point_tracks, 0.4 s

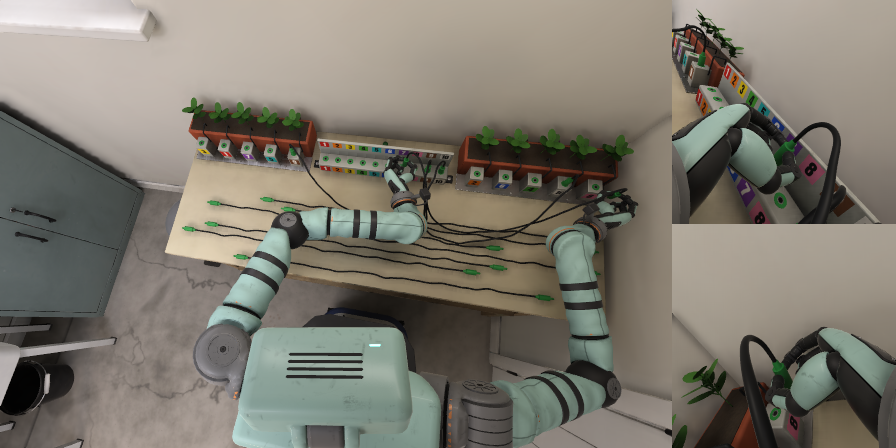R 672 -75 809, 32 -82 47, 95 27 -16, 3, tips 16 28 91, 16 49 92, 6 38 53. L 190 -174 903, 54 -73 42, 84 48 -25, 2, tips 14 -28 90, 15 -48 92, 6 -38 53. Base. Camera 940, -10 -27 -96
0: (617.6, 233.4, 0.753)
1: (608.5, 190.5, 0.811)
2: (619.1, 193.1, 0.807)
3: (0.016, 0.028, 0.091)
4: (0.016, 0.049, 0.092)
5: (0.006, 0.038, 0.053)
10: (384.3, 189.1, 0.853)
11: (409.4, 160.1, 0.901)
12: (401.9, 156.5, 0.906)
13: (0.014, -0.028, 0.090)
14: (0.015, -0.048, 0.092)
15: (0.006, -0.038, 0.053)
base: (0.000, 0.000, 0.000)

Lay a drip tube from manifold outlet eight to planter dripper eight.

0: (615.5, 227.0, 0.758)
1: (606.2, 186.1, 0.820)
2: (615.1, 188.2, 0.816)
3: (0.017, 0.034, 0.088)
4: (0.016, 0.043, 0.088)
10: (388.5, 190.5, 0.861)
11: (412.3, 160.0, 0.905)
12: (405.6, 157.0, 0.910)
13: (0.016, -0.042, 0.083)
14: (0.018, -0.034, 0.084)
